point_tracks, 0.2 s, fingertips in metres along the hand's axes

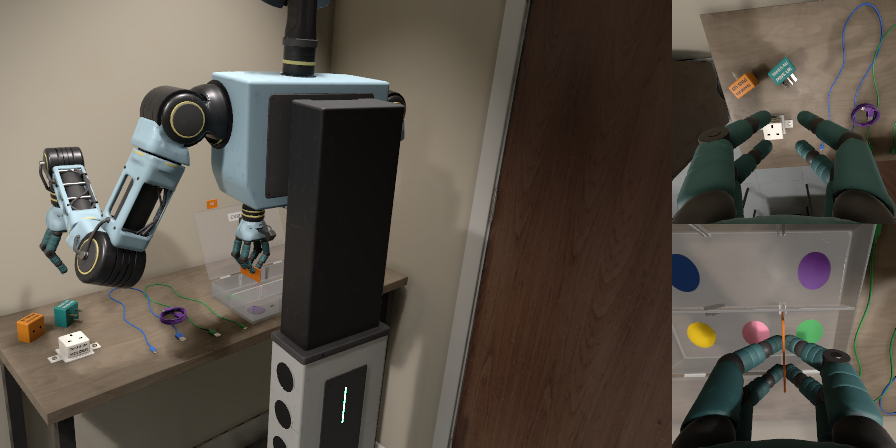R -228 113 1528, -10 95 31, -72 15 -68, 0, tips 19 -6 130, 19 6 130, -19 6 131, -19 -6 130. L -575 84 1245, -8 94 32, 78 -14 61, 26, tips 19 21 131, 19 -21 131, -19 -21 131, -19 21 131. Base. Camera 1465, 8 -94 -33
0: (251.7, 222.6, 1.491)
1: (252.4, 264.5, 1.535)
2: (246.3, 266.0, 1.522)
3 thumb: (0.019, -0.006, 0.130)
4 index: (0.019, 0.006, 0.130)
5 middle: (-0.019, 0.006, 0.131)
6 ring: (-0.019, -0.006, 0.130)
10: (66.4, 209.0, 1.206)
11: (81.5, 259.5, 1.259)
12: (59.0, 263.5, 1.231)
13 thumb: (0.019, 0.021, 0.131)
14 index: (0.019, -0.021, 0.131)
15 middle: (-0.019, -0.021, 0.131)
16 ring: (-0.019, 0.021, 0.131)
base: (0.000, 0.000, 0.000)

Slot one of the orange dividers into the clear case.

0: (251.9, 227.7, 1.496)
1: (252.4, 269.3, 1.540)
2: (246.2, 270.8, 1.526)
3 thumb: (0.019, 0.015, 0.117)
4 index: (0.019, -0.028, 0.105)
5 middle: (-0.019, -0.028, 0.104)
6 ring: (-0.019, 0.028, 0.104)
10: (66.4, 209.0, 1.206)
11: (81.5, 259.5, 1.259)
12: (58.9, 263.5, 1.231)
13 thumb: (0.019, 0.022, 0.131)
